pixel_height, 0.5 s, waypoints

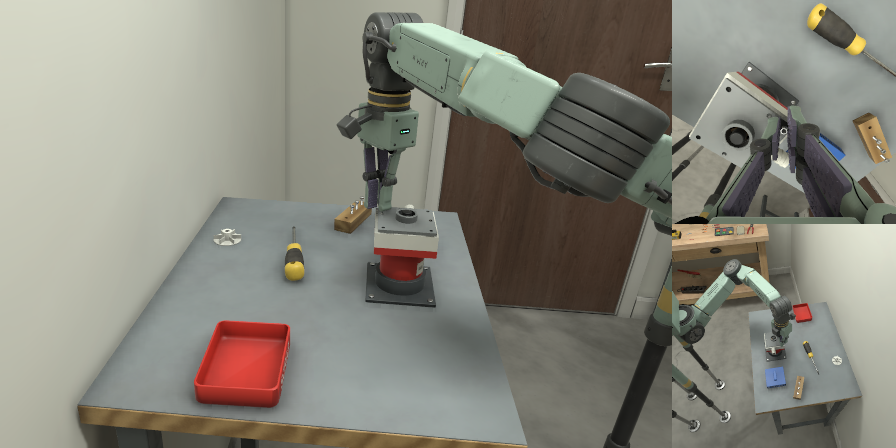R 86 333 804, 0 100 0, -55 1 84, 7. Base. Camera 473, 2 43 90, 100 -4 0

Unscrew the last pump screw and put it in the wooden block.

R382197141500427501507 B500500500
